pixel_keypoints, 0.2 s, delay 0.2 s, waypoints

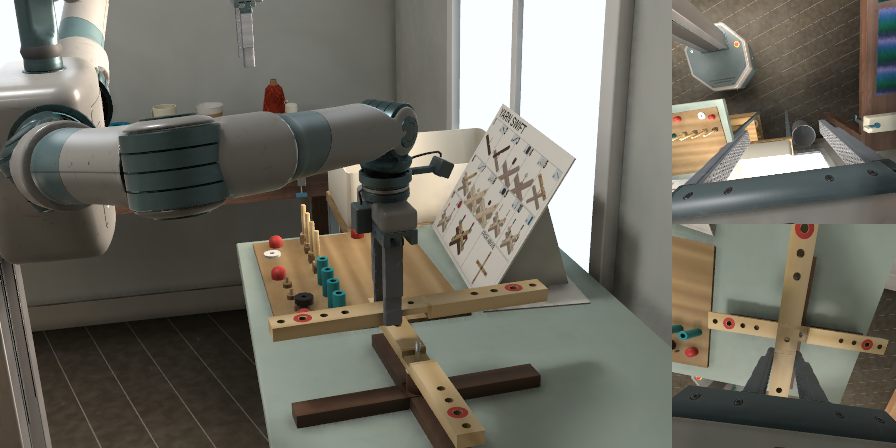R 72 119 1225, 4 94 34, 24 33 -91, 36. L -206 -384 2021, 4 94 34, -18 -33 93, 128. Base. Camera 673, -4 -94 -34

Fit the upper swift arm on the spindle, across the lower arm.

R555534484552645481561666489 L406170500407243500413258500 B500500500
